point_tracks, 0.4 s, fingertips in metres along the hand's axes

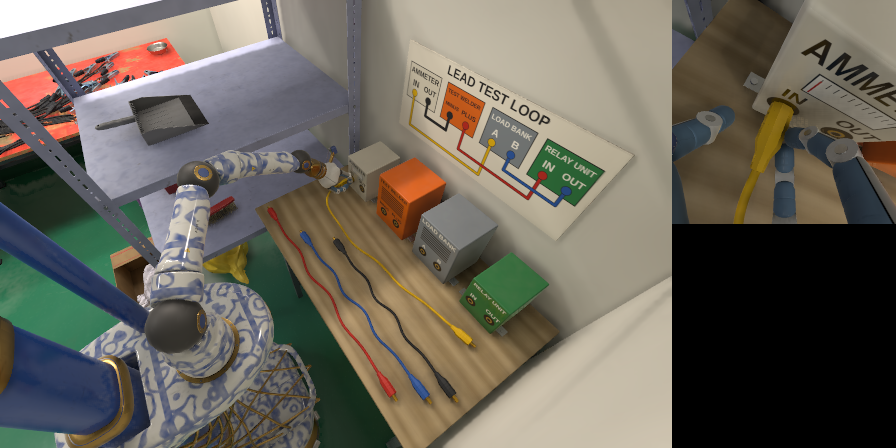R 38 -155 1182, 61 17 78, 51 66 -55, 34, tips 0 -56 144, 9 4 147, -8 5 146. Base. Camera 1708, -5 -61 -79
0: (325.0, 172.9, 1.089)
1: (341.3, 178.0, 1.197)
2: (348.8, 186.4, 1.168)
3 thumb: (0.000, -0.056, 0.144)
4 index: (0.009, 0.004, 0.147)
5 middle: (-0.008, 0.005, 0.146)
base: (0.000, 0.000, 0.000)

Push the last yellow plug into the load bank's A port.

0: (325.0, 172.9, 1.089)
1: (341.9, 178.7, 1.195)
2: (348.2, 185.8, 1.170)
3 thumb: (0.000, -0.043, 0.146)
4 index: (0.009, 0.005, 0.147)
5 middle: (-0.009, 0.005, 0.147)
